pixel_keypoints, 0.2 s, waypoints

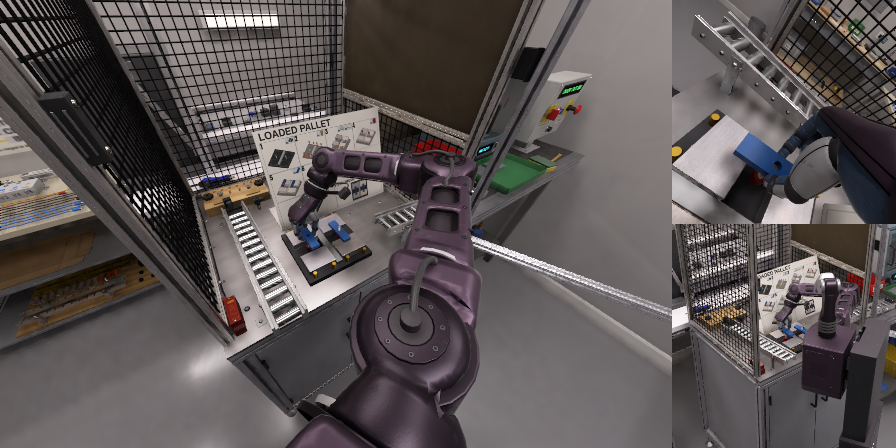R -78 31 608, 8 76 64, -85 39 -35, 11, tips 13 22 104, 13 53 105, 5 38 53, -8 36 47, -19 35 43. Base. Head -60 43. Camera 515, 0 -73 -68

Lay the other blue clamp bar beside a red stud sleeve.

R462461501473514498467518505t501514496i502487496m500500500r500500500l500500501 B500500500
